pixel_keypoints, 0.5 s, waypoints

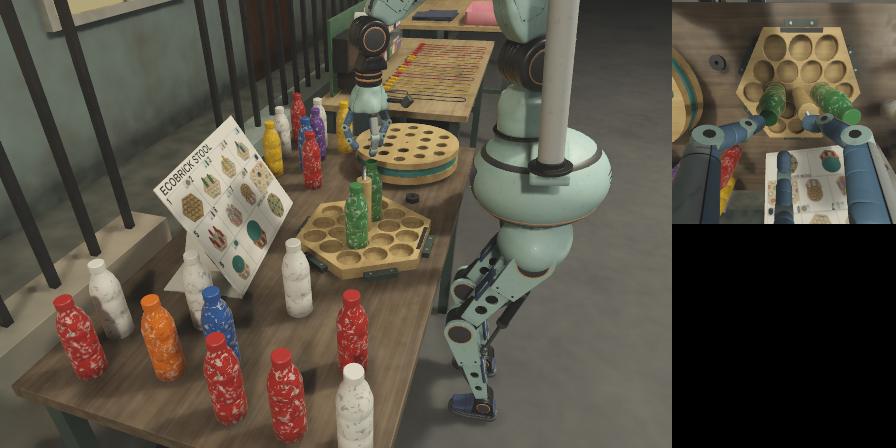R 79 -188 1189, 4 84 53, -76 37 -53, 49, tips 0 -33 147, 28 16 146, -28 16 146. Base. Camera 724, -4 -84 -54

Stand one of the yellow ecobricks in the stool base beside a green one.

R528275639538335632517345633t500500500i501501500m501500500 B500500500
